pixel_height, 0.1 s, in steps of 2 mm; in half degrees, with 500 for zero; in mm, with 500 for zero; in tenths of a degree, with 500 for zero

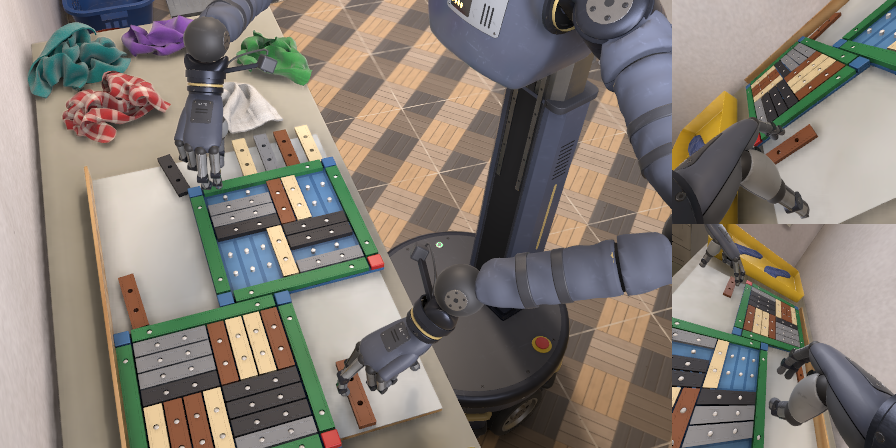R -206 892 942, 0 100 0, -10 0 -99, 36, tips 15 21 124, 24 72 126, 6 73 125, -10 40 66, -21 39 60. L 67 1021 620, 0 100 1, 95 0 30, 96, tips 15 12 123, 24 -105 125, 6 -106 126, -10 -40 65, -21 -38 59. Base. Camera 1810, 0 74 68, 100 0 0

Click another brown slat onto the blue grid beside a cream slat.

R215171459500500500501t500500500i500500500m500501500r500500500l500500500 L377374394500500500483t500489501i500515501m500511500r500499501l500500500 B500500500
